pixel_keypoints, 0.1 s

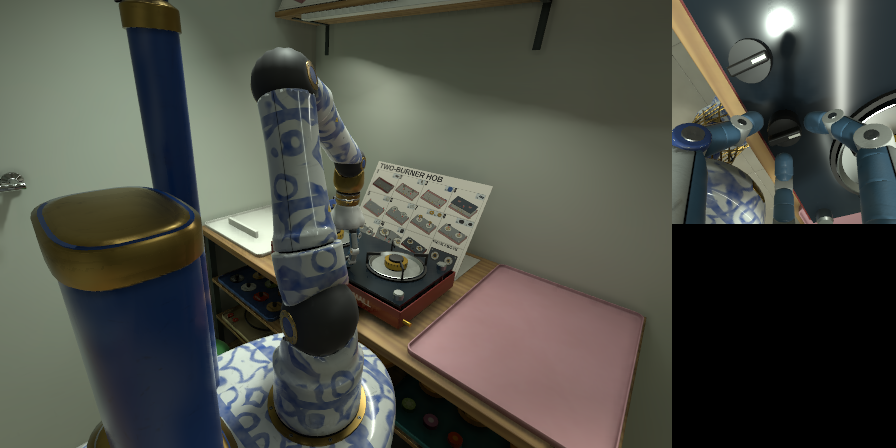R 22 85 896, -4 92 39, 99 9 -10, 42, tips 0 -29 147, 25 14 146, -25 15 146. Base. Camera 527, 4 -92 -38

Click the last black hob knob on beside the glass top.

R510463481494527482521530481t500498500i502501500m498501500 B500500500
